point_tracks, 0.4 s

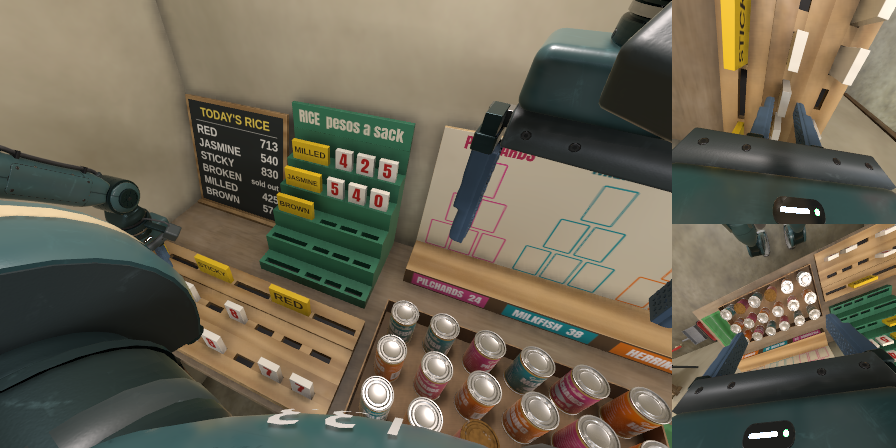R 144 22 201, 0 73 68, -83 -38 41, 110. L -390 101 683, 0 73 68, -42 62 -67, 28. Base. Head 34 43. Camera 624, 0 -73 -68
0: (704.7, 53.2, 0.120)
1: (682.9, 305.5, 0.175)
2: (456.3, 218.8, 0.228)
10: (135.2, 229.8, 0.601)
11: (150.2, 276.6, 0.667)
12: (167.5, 261.0, 0.699)
base: (0.000, 0.000, 0.000)
head: (0.599, 0.749)

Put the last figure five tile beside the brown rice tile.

0: (703.7, 53.0, 0.120)
1: (682.4, 305.2, 0.175)
2: (456.0, 218.6, 0.228)
10: (139.8, 236.8, 0.615)
11: (154.1, 281.9, 0.681)
12: (170.9, 266.4, 0.713)
head: (0.598, 0.748)
